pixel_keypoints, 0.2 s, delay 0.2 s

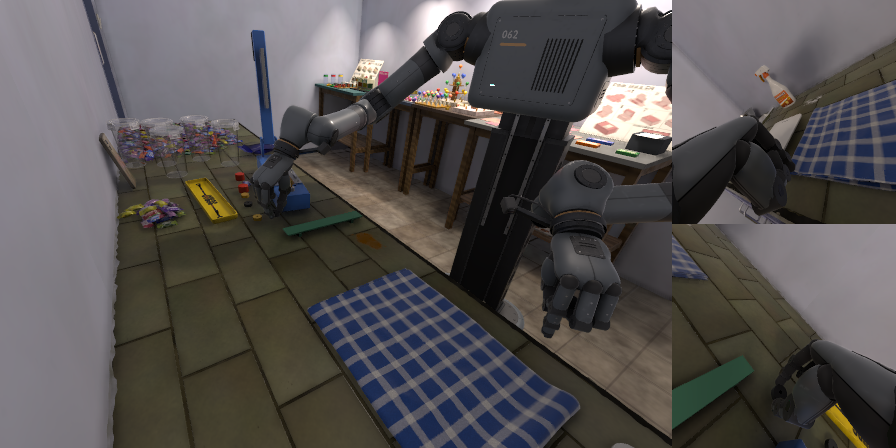R -154 -34 755, -5 87 49, -65 34 -68, 7, tips 16 30 123, 25 61 124, 6 45 64, -14 42 57. L 303 144 423, -14 97 19, 29 -14 95, 0, tips 24 -44 81, 24 -47 124, 6 -44 75, -13 -41 67. Base. Camera 395, 4 -86 -50

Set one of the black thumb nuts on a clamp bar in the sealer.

R433373532439443527433446534t505512497i499488496m500500500r500499500 L741530500t500500500i500501500m500500501r500500500 B500500500
